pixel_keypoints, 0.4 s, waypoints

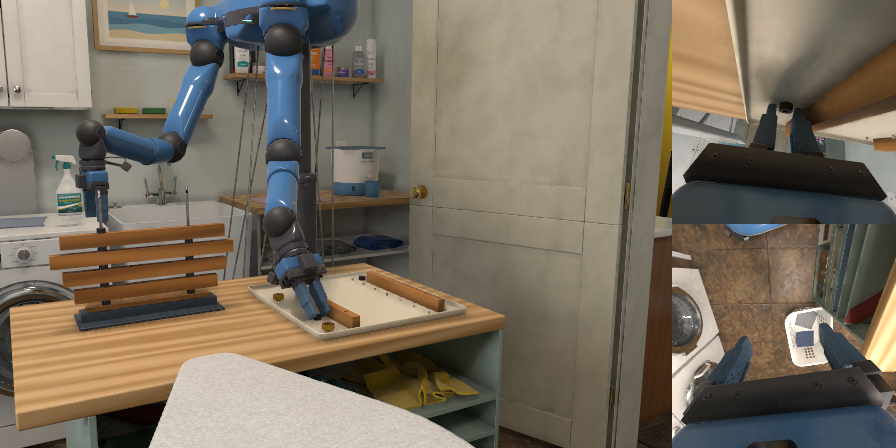R -663 -25 1689, 0 99 16, 62 12 -78, 94. L -38 181 1273, 39 82 -42, 81 -9 58, 23. Base. Camera 1245, 0 -99 -16

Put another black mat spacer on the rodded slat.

R259421500 L460555500485626495477629505 B500500500
